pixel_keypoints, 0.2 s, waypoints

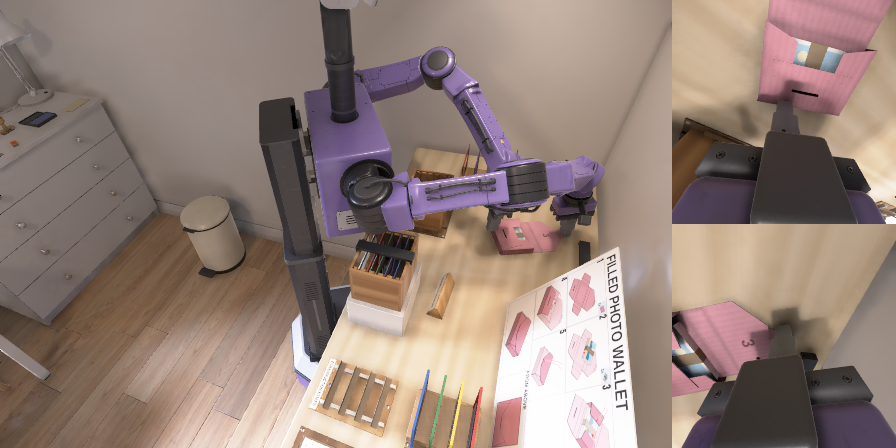R 656 20 1149, 19 69 70, 98 -15 -11, 0. L 451 6 1159, 10 71 69, 4 70 -72, 0. Base. Camera 1693, -9 -71 -70

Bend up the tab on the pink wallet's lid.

R734462500720510500730507499 L662458507655510504652500509 B500500500
